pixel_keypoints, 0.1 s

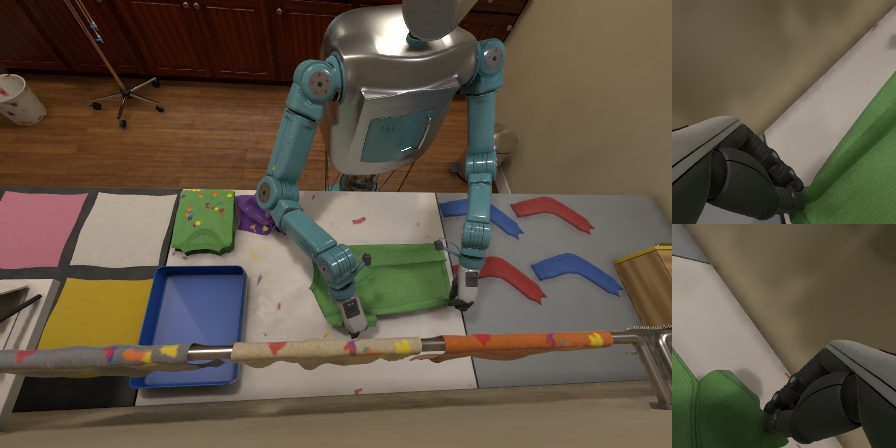R 42 265 794, -6 51 86, 37 81 -45, 0, tips 15 40 125, 22 50 126, 5 49 125. L 346 229 889, -8 59 80, -5 -81 59, 0, tips 14 -38 126, 22 -51 126, 5 -51 126. Base. Camera 905, 9 -45 -89

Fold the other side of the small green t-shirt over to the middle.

R520616497513631496516642496t505537481i496475488m500488493 L632581502614603502617617495t506460479i496525487m500513493 B500500500
